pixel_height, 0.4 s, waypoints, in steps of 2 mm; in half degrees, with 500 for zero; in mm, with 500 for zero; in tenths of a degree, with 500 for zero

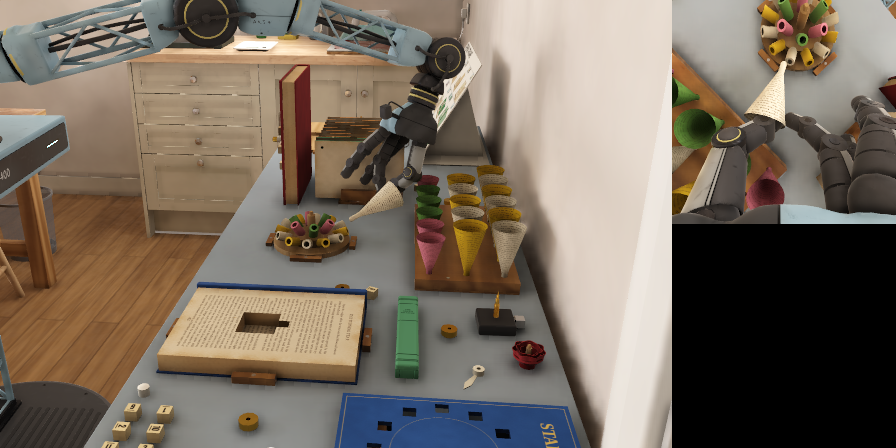R 104 472 1334, -37 90 -23, -62 -5 79, 0, tips 0 -11 176, 30 96 176, 0 9 178, -30 97 176. Base. Camera 1379, 0 38 92, 100 0 0

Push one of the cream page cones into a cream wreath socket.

R385189449499500503501t500507497i500500500m500488495r500500500
